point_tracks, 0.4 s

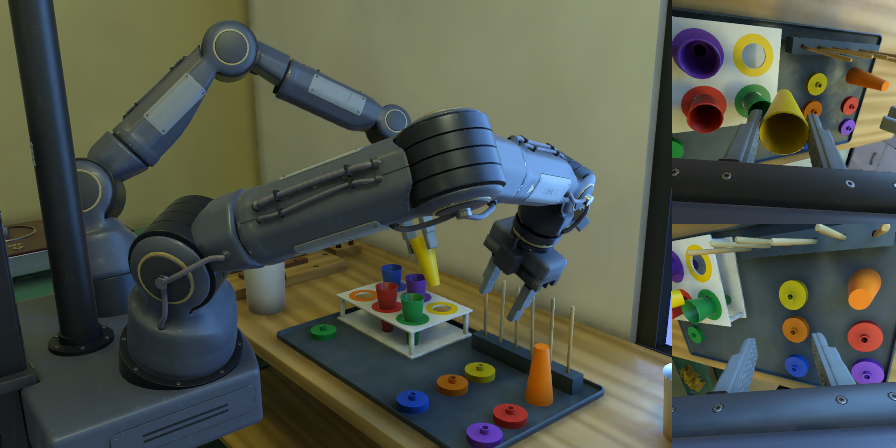R 254 116 1059, -22 78 59, 55 60 -59, 53. L 156 37 1240, 27 96 -6, 52 -20 -83, 41. Base. Camera 1380, -4 -96 -28
0: (529.9, 239.1, 0.988)
1: (484.0, 283.2, 1.080)
2: (516.4, 314.4, 1.038)
10: (402.6, 179.8, 1.248)
11: (431.9, 240.2, 1.215)
12: (410.8, 246.3, 1.266)
base: (0.000, 0.000, 0.000)

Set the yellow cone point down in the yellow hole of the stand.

0: (541.5, 239.6, 0.999)
1: (510.5, 301.5, 1.072)
2: (548.5, 322.1, 1.019)
10: (430.2, 181.3, 1.234)
11: (446.9, 248.0, 1.233)
12: (424.9, 244.3, 1.279)
